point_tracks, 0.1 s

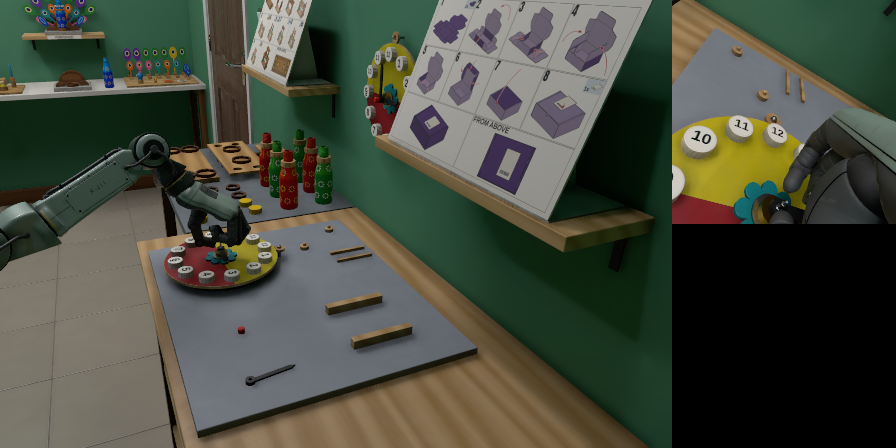R -255 54 1186, -2 91 41, 100 -2 9, 10, tips 22 36 129, 23 77 131, 8 52 89, -14 48 79. Base. Camera 610, 2 -91 -42
0: (216.2, 196.9, 1.136)
1: (213.6, 247.3, 1.184)
2: (227.1, 246.9, 1.187)
3: (0.022, 0.036, 0.129)
4: (0.023, 0.077, 0.131)
5: (0.008, 0.052, 0.089)
6: (-0.014, 0.048, 0.079)
base: (0.000, 0.000, 0.000)

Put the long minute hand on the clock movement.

0: (215.7, 188.2, 1.126)
1: (212.9, 239.4, 1.175)
2: (226.8, 239.0, 1.177)
5: (0.008, 0.053, 0.090)
6: (-0.014, 0.049, 0.079)
